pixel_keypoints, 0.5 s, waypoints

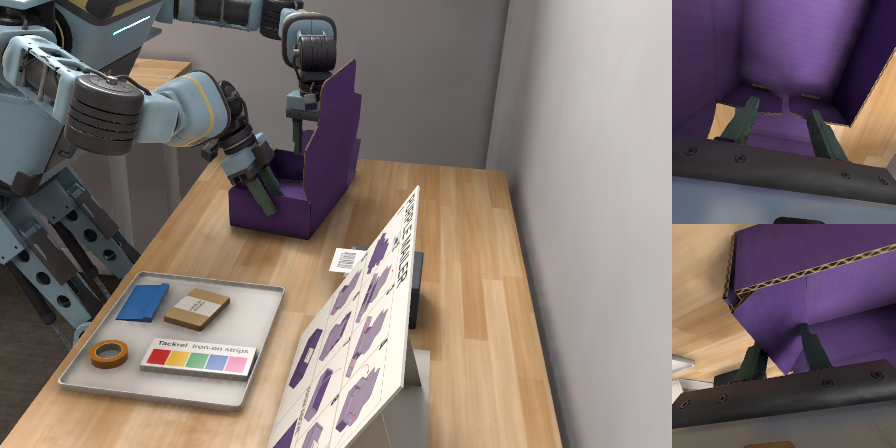R -117 -40 1403, 46 83 31, 30 -47 83, 38. L -47 -155 1586, -4 90 44, -95 -18 27, 60. Base. Camera 656, 4 -89 -45

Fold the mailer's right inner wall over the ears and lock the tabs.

R401404507433490507439480492 L479312502459389502496398501 B500500500
